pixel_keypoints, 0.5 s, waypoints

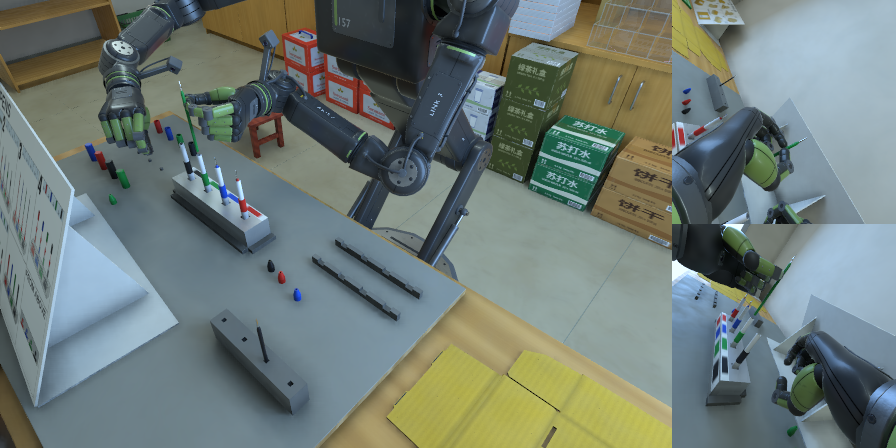R -346 -122 815, 20 96 19, 26 13 -96, 9, tips 18 30 106, 18 65 107, 6 43 74, -10 40 66, -22 39 60. L -244 -184 704, -89 14 -42, -43 -56 71, 0, tips 18 -36 106, 20 -52 107, 7 -44 64, -10 -42 57, -22 -41 52. Base. Camera 1361, -3 -75 -66

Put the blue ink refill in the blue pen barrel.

R293301499313400503311400496t500500500i500500500m500500500r500500500l500500500 L420331510347332511349339511t500497498i501503498r500501500l500500500 B500500500
